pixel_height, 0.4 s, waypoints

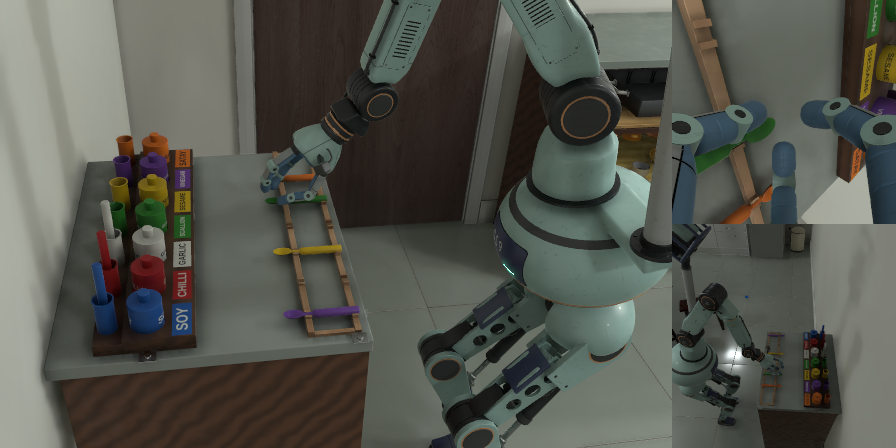R -83 723 1145, -67 73 -12, -69 -55 48, 28, tips 0 -22 147, 19 11 147, -19 11 146. Base. Camera 776, 2 57 82, 100 -4 0

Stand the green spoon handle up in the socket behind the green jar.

R309186043467535499499t500499499i500500500m500500500
